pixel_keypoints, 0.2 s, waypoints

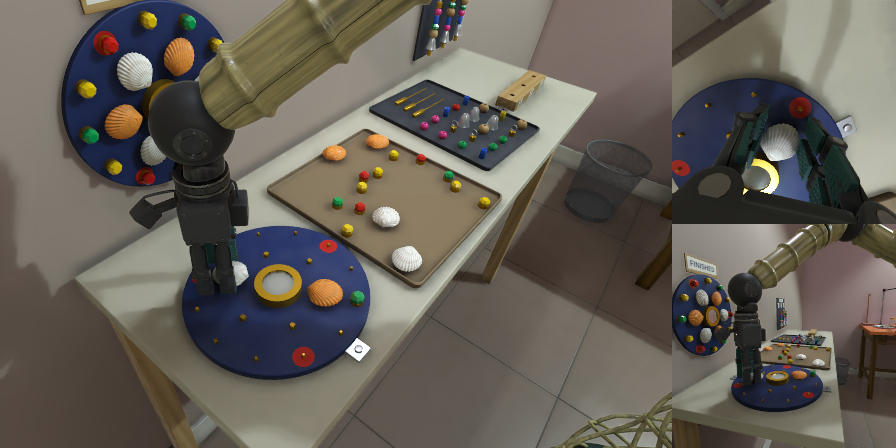R -167 63 621, -7 73 68, -12 -69 72, 46. Base. Camera 523, 6 -73 -69

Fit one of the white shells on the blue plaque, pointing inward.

R373475508382592513385547502 B500500500
